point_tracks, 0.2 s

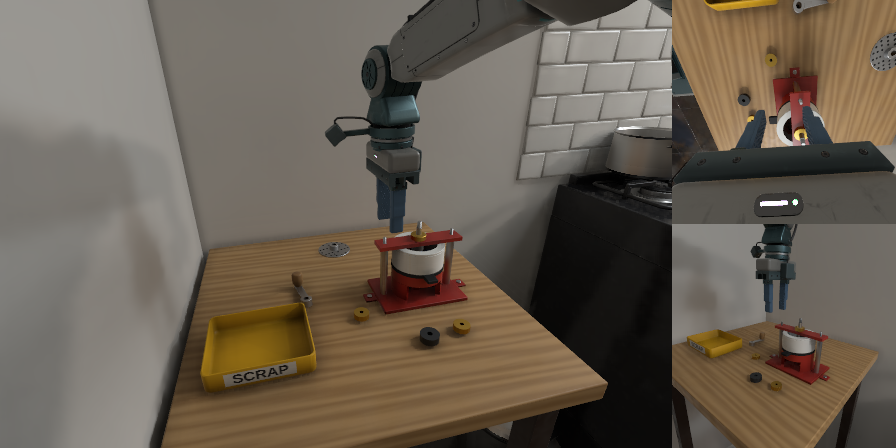R 90 -10 581, 5 91 40, -22 -38 90, 48. Camera 407, -4 -91 -41
0: (390.1, 145.2, 0.533)
1: (396.5, 225.3, 0.551)
2: (381.8, 210.1, 0.612)

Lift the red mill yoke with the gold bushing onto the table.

0: (413.0, 132.0, 0.552)
1: (418.5, 209.8, 0.569)
2: (402.1, 196.7, 0.630)
